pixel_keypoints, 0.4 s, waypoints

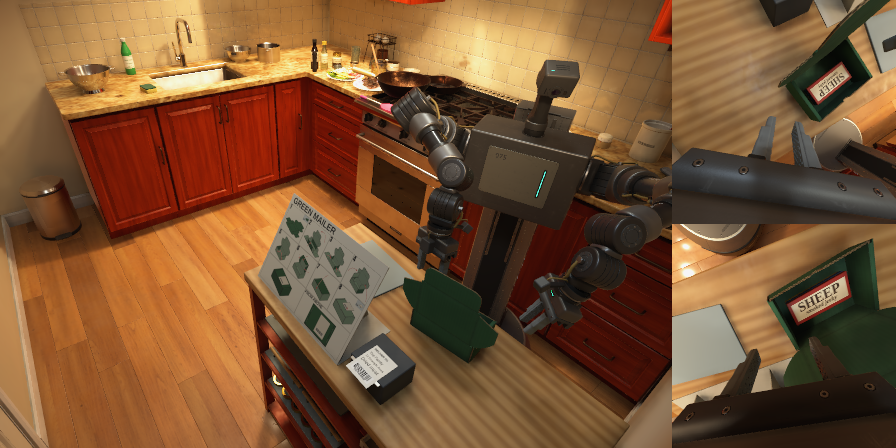R 264 133 1145, -7 88 46, 52 43 -74, 68. L 450 232 960, -39 69 61, 8 -64 77, 24. Base. Camera 924, 3 -81 -58

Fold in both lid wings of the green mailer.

R585496511565549490596558521 L724617483683643492683664494 B500500500
